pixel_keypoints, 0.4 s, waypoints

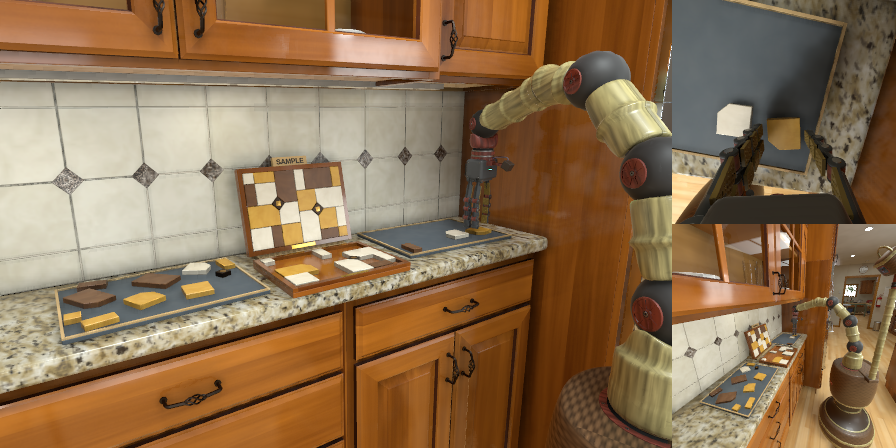R 424 -15 1319, 1 97 24, 74 -17 66, 64. Base. Camera 351, -2 -97 -23

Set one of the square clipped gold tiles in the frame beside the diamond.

R642439504 B500500500
